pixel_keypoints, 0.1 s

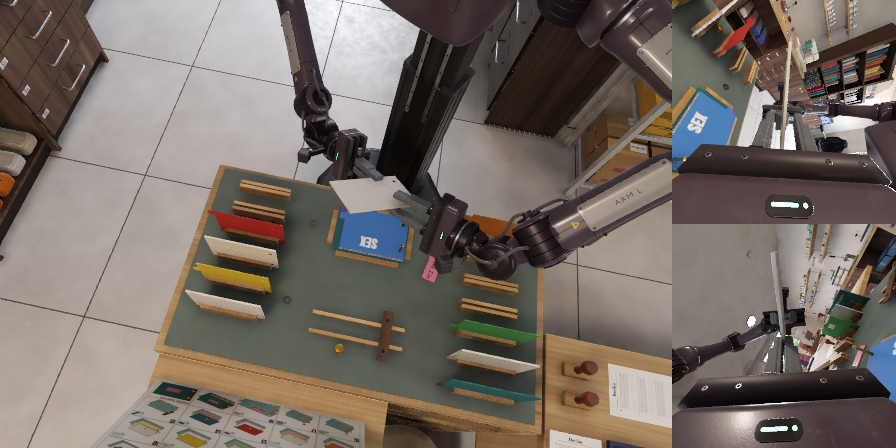R 81 -93 937, 55 56 -62, -15 79 59, 3. L 120 -38 874, -78 -46 42, 15 -79 -59, 26. Base. Camera 988, 6 -40 -91

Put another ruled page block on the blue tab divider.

R506391501538426503537436499 L625519491571459492565489492 B500500500
